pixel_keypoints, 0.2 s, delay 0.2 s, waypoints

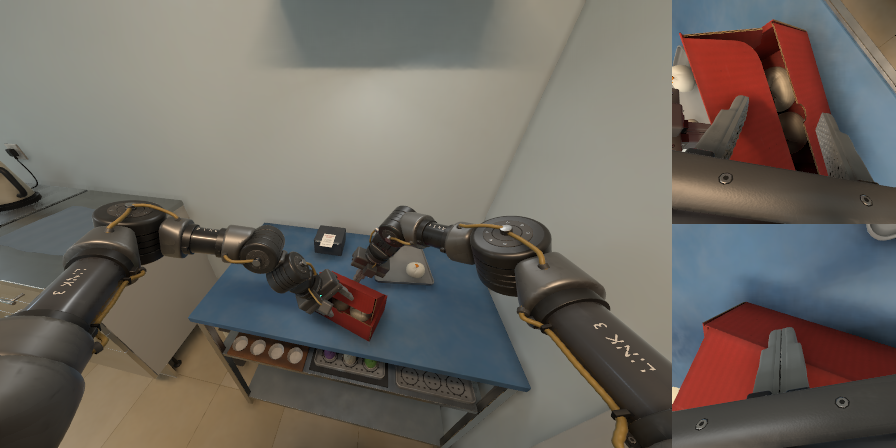R 72 183 757, -37 68 64, 92 39 12, 0. L 9 225 629, 56 56 61, -75 65 9, 64. Base. Camera 669, 0 -82 -58

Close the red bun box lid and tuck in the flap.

R537549500517578498524582500 L479607497494652479515610515 B500500500
